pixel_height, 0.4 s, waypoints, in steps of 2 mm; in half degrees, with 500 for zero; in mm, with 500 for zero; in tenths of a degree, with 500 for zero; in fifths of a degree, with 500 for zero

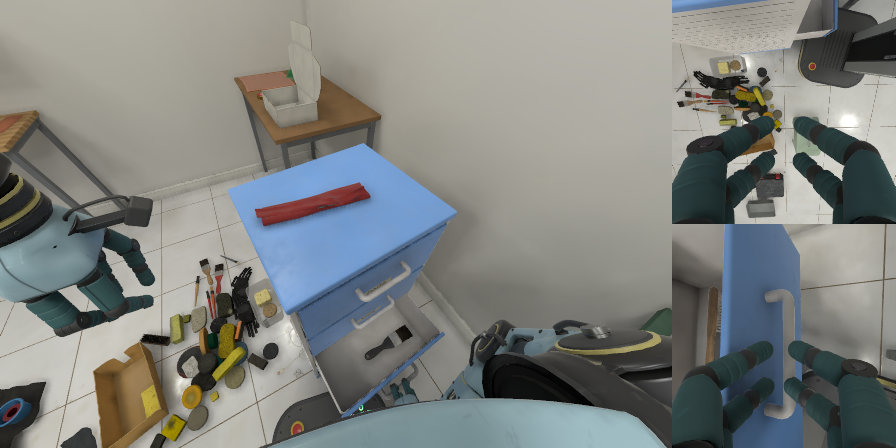R 215 866 67, 14 81 57, 48 45 -75, 12, tips 19 -16 129, 19 11 130, -19 7 129, -19 -17 129. L -260 268 118, 0 100 0, 43 0 -90, 16, tips 19 16 131, 19 -16 131, -19 -16 131, -19 16 131. Base. Head -15 49. Camera 1348, 0 75 66, 100 0 0

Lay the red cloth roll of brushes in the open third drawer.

R405391245500500500513t500496502i500508501m500513502r500496502 L126293540500500500501t500500500i500500500m500500500r500500500 B500500500
